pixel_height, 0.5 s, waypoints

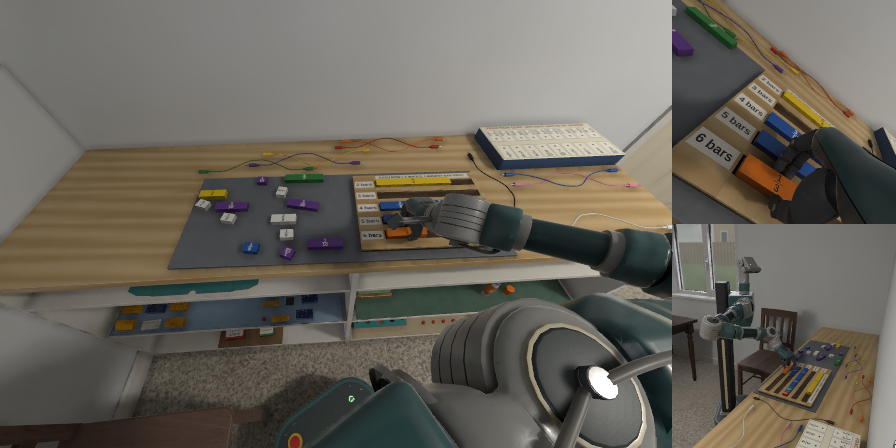R 181 502 369, -1 100 6, -6 -6 100, 24, tips 14 28 123, 24 68 124, 6 67 125, -10 42 56, -22 42 51. Base. Head -32 52. Camera 539, 0 79 61, 100 0 0

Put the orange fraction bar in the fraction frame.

R407230035500500500509t503492501i500500500m500502500r500500500l501499501 B500500500
